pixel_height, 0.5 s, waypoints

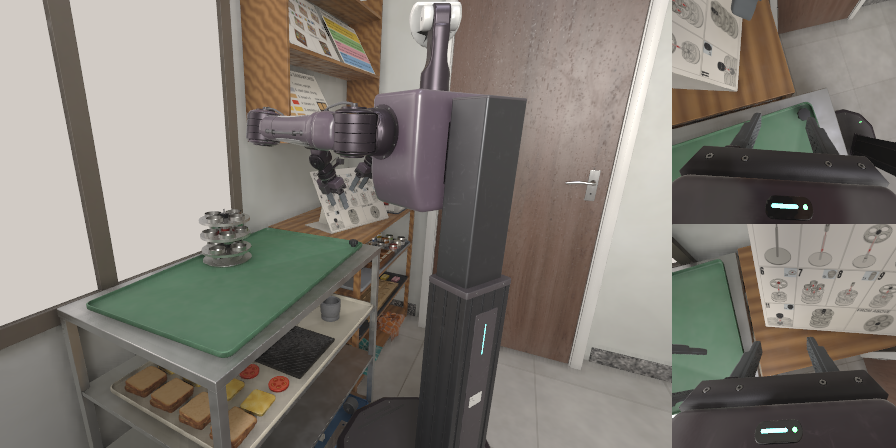R 94 248 1489, -42 85 32, 60 0 80, 64. L 17 293 1339, 35 89 31, 67 0 -74, 64. Base. Camera 464, 0 27 96, 100 -1 0

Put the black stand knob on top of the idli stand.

R356186215 L351227084466464526484 B500500500
